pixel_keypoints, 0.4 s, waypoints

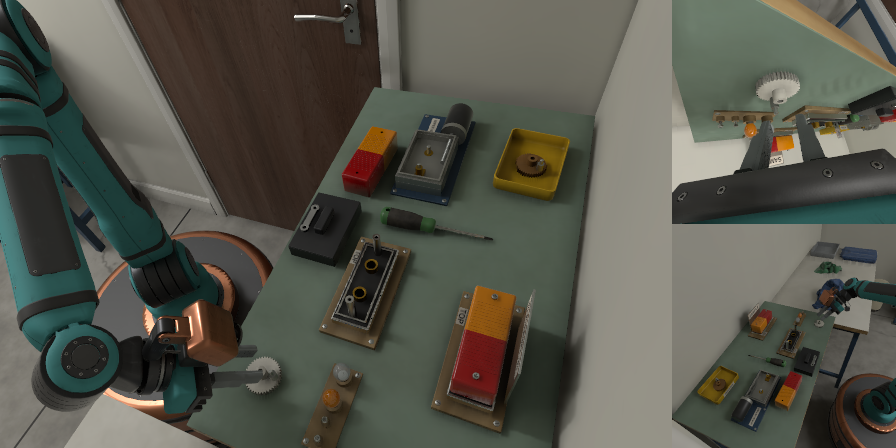R -125 204 673, 80 15 58, -31 -72 62, 30. Camera 693, -14 -61 -78

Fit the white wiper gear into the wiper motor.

R342721546424741541417696540
